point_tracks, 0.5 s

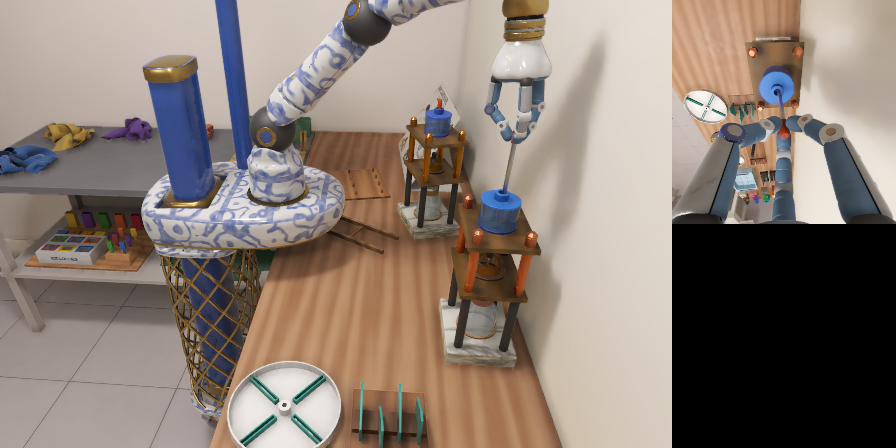R 305 -153 784, 8 91 41, 80 19 -57, 6, tips 0 -11 146, 10 5 146, -10 5 146. Base. Camera 762, -1 -85 -53
0: (520.9, 57.9, 0.734)
1: (507.1, 132.0, 0.791)
2: (523.0, 133.2, 0.776)
3: (0.000, -0.011, 0.146)
4: (0.010, 0.005, 0.146)
5: (-0.010, 0.005, 0.146)
base: (0.000, 0.000, 0.000)

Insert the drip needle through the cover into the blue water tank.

0: (514.4, 90.0, 0.759)
1: (503.3, 159.7, 0.815)
2: (514.9, 161.0, 0.804)
3: (0.000, 0.000, 0.140)
4: (-0.003, -0.003, 0.138)
5: (0.003, -0.001, 0.139)
